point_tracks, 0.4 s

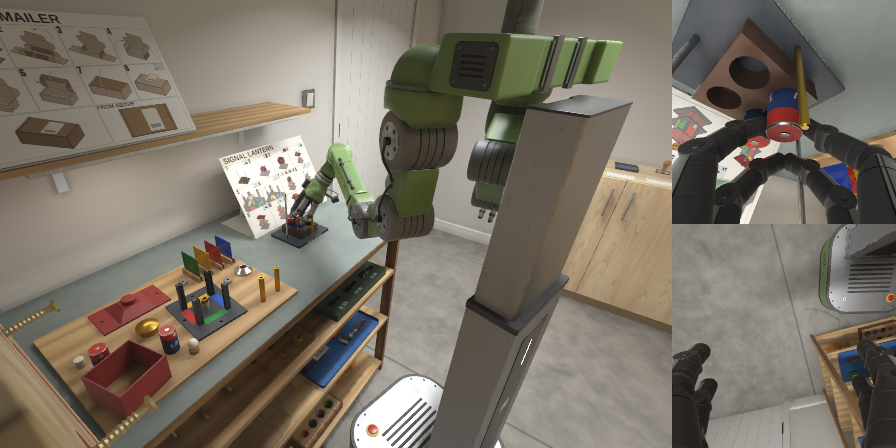R 589 -46 1267, -3 88 47, -76 29 -58, 126, tips 18 -74 147, 18 74 147, -18 74 147, -18 -74 147. L -135 -26 1190, -58 76 30, 17 47 -87, 27, tips 18 22 146, 18 -21 146, -18 -4 146, -18 6 146. Base. Camera 635, 3 -88 -48
0: (503.3, 180.0, 1.210)
1: (504.2, 205.4, 1.309)
2: (484.8, 216.1, 1.224)
3: (0.018, -0.074, 0.147)
4: (0.018, 0.074, 0.147)
5: (-0.018, 0.074, 0.147)
6: (-0.018, -0.074, 0.147)
10: (315.4, 188.1, 1.154)
11: (296.5, 218.6, 1.170)
12: (295.5, 212.6, 1.210)
13: (0.018, 0.022, 0.146)
14: (0.018, -0.021, 0.146)
15: (-0.018, -0.004, 0.146)
16: (-0.018, 0.006, 0.146)
base: (0.000, 0.000, 0.000)

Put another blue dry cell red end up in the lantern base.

0: (503.4, 180.0, 1.210)
1: (504.2, 205.4, 1.309)
2: (484.9, 216.1, 1.224)
10: (315.5, 190.0, 1.157)
11: (296.5, 219.4, 1.180)
12: (295.9, 215.2, 1.207)
13: (0.018, 0.006, 0.140)
14: (0.018, 0.001, 0.137)
15: (-0.018, 0.016, 0.134)
16: (-0.018, -0.015, 0.134)
